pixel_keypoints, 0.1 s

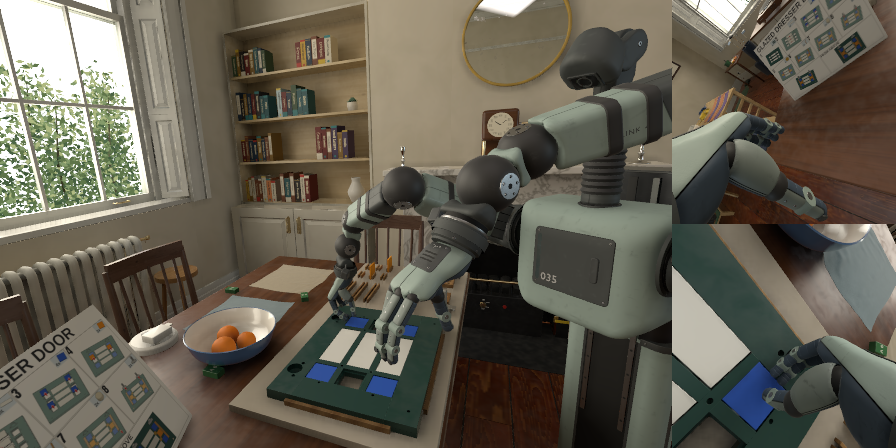R 38 257 1003, 49 87 2, -78 43 46, 13, tips 13 27 104, 19 52 105, 5 52 105, -8 34 56. L 98 136 434, 6 97 23, 90 -15 42, 81, tips 13 10 103, 18 -89 104, 3 -89 105, -11 -90 102. Base. Camera 539, -6 -97 -23

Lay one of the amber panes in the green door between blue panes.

R490577500516629500505635504t500500500i500500500m500500500r500500500 L577524503609646503543681503 B500500500
